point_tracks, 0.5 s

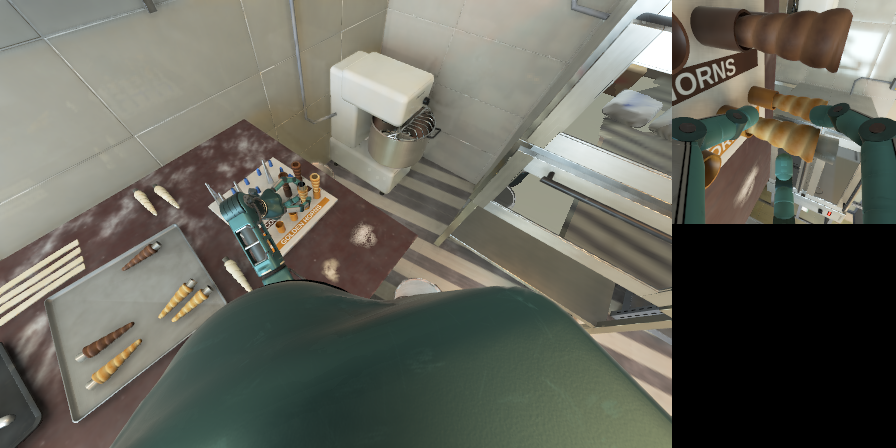R -121 -100 752, 68 -38 63, 51 -38 -77, 56, tips 0 -36 152, 31 18 152, -32 19 152. Base. Camera 1472, 0 -50 -86
0: (268.0, 205.0, 0.676)
1: (294.7, 198.4, 0.781)
2: (303.4, 187.5, 0.723)
3: (0.000, -0.036, 0.152)
4: (0.031, 0.018, 0.152)
5: (-0.032, 0.019, 0.152)
base: (0.000, 0.000, 0.000)

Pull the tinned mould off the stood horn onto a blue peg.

0: (255.0, 204.9, 0.630)
1: (284.3, 196.5, 0.734)
2: (293.0, 187.6, 0.683)
3: (0.000, -0.031, 0.152)
4: (0.028, 0.016, 0.152)
5: (-0.027, 0.016, 0.152)
